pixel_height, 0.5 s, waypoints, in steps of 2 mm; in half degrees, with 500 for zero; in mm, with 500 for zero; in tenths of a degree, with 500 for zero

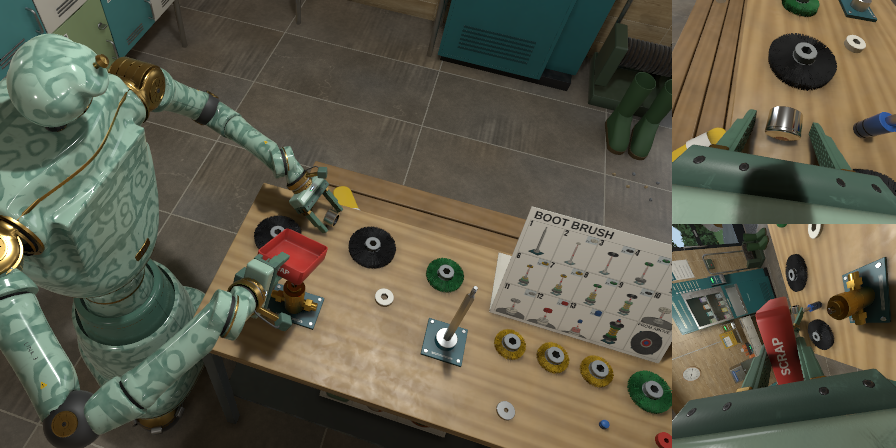R -58 959 565, 40 49 78, -22 87 -43, 34. L 58 1195 864, 65 67 -36, -49 1 -87, 74. Base. Camera 1994, 5 82 58, 100 -6 0

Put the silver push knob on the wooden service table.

R280265518500500500491 L330217400500500500459 B500500500
